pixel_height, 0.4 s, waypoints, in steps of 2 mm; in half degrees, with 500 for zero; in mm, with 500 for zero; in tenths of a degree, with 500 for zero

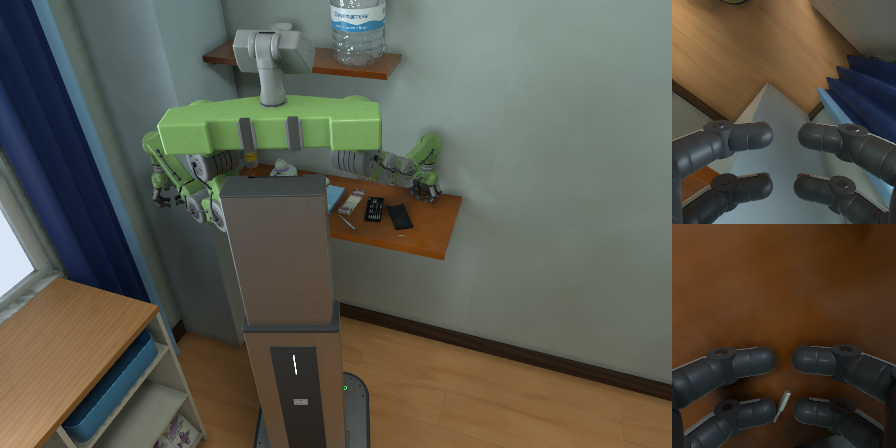R 314 1176 1672, 0 100 0, -76 0 65, 9, tips 18 -12 130, 18 13 130, -18 13 130, -18 -13 130. L -646 1023 1484, 0 100 1, -95 0 -31, 14, tips 18 15 131, 18 -14 130, -18 -14 130, -18 15 130. Base. Camera 2093, -3 61 79, 100 4 0

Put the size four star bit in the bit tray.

R424198458500500500491t500505500i500493500m500493500r500507500 L172203535500500500501t500500499i500500500m500500500r500500500 B500500500
